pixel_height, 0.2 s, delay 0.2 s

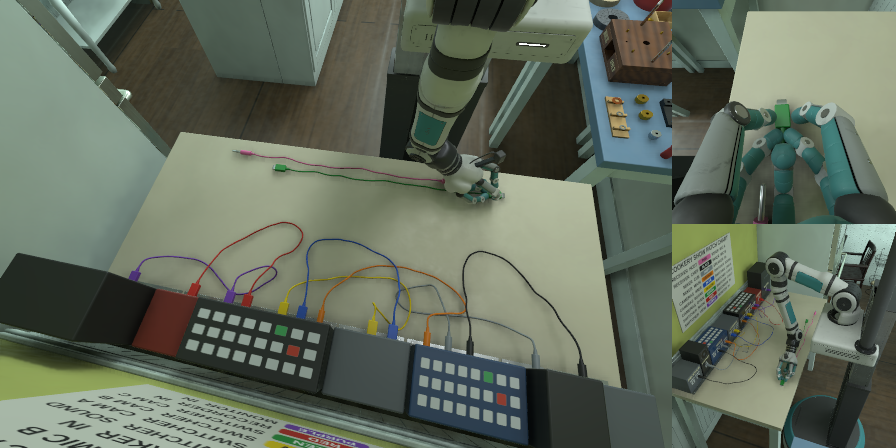R 347 723 407, 73 67 -15, -65 60 -47, 21, tips 0 -28 146, 27 -9 147, 5 5 145, 12 -17 93, -8 -4 144. Base. Camera 735, -6 91 41, 100 7 0

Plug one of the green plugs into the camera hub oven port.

R484191017500500500497t500500500i500500499m492497496r500500500l505504497 B500500500
